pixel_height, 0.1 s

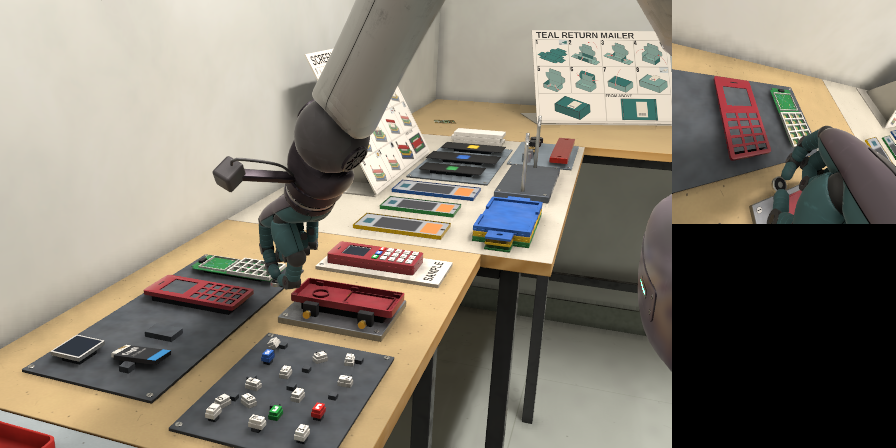R -63 349 815, 0 100 0, -40 0 91, 5, tips 18 32 106, 19 59 108, 6 44 64, -10 41 58, -22 41 52. Base. Camera 385, 0 31 95, 100 -1 0

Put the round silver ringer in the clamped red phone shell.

R320282034500500500496t500502498i501495498m500500500r500500500l501499500
